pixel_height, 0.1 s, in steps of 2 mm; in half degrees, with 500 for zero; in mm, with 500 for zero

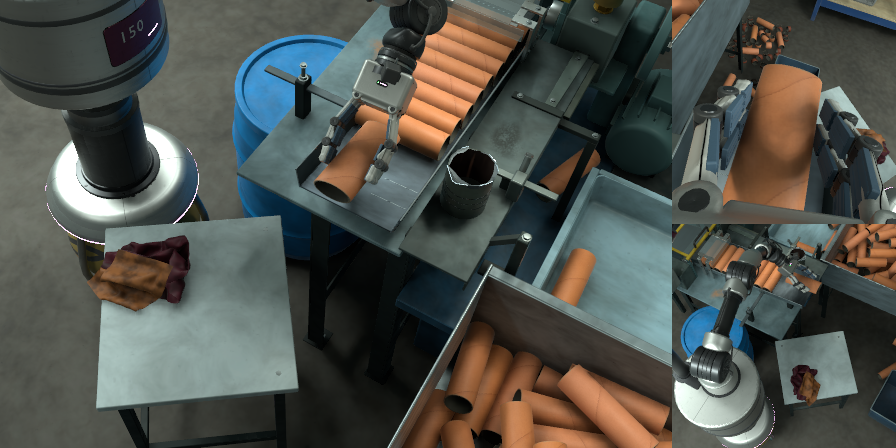R 66 957 787, -38 58 -72, -89 -1 46, 68. Camera 1870, 3 82 57, 100 -4 0

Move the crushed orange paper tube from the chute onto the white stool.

R351161457500500500491
